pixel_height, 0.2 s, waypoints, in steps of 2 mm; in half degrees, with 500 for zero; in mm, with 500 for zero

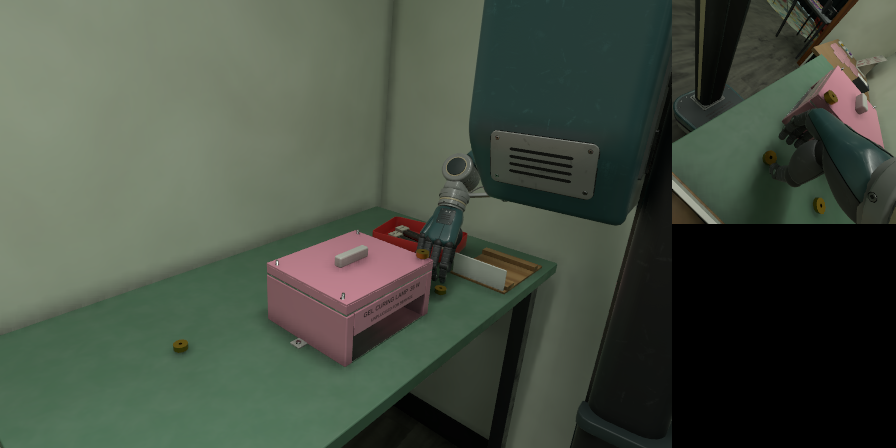R 247 466 930, 0 100 -1, -49 -1 -87, 40, tips 15 19 125, 22 74 125, 4 74 125, -12 75 121, -28 77 110. Camera 1322, 1 36 93, 100 -3 0

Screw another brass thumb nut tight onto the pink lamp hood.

R443272426500500500501t500500499i500500500m500501501r500500500l500500500
